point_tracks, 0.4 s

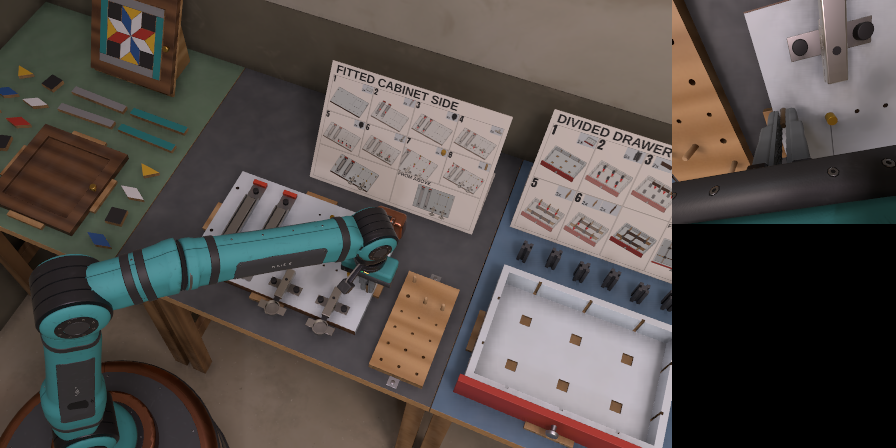R 70 135 1531, 0 52 86, -92 -34 21, 6. Camera 1425, -1 -52 -85
0: (368.9, 258.5, 1.429)
1: (372.5, 286.6, 1.528)
2: (361.4, 282.3, 1.534)

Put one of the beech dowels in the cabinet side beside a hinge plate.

0: (368.8, 261.2, 1.439)
1: (371.1, 288.5, 1.540)
2: (362.6, 285.2, 1.544)
